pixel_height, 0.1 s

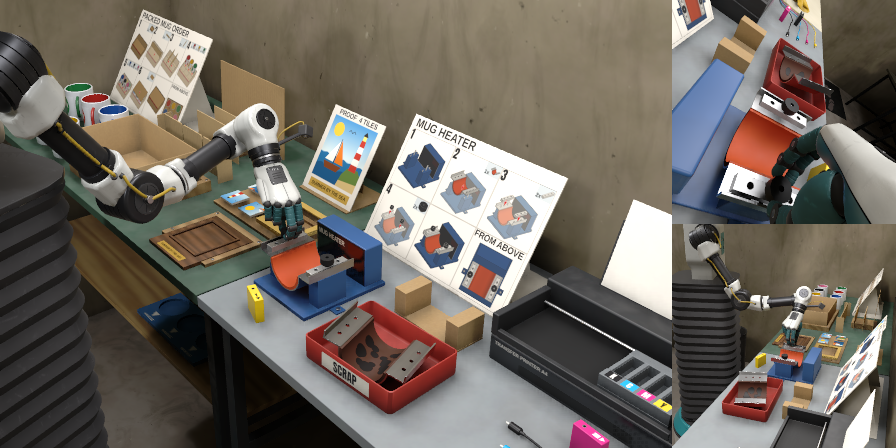R -101 840 1518, 0 100 0, 45 0 -89, 20, tips 13 29 124, 24 65 125, 6 64 125, -10 43 56, -22 42 51. Base. Camera 952, 0 48 88, 100 0 0

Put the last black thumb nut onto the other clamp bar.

R286229112499501500502t500499500i500501500m500501500r500500500l500500500 B500500500
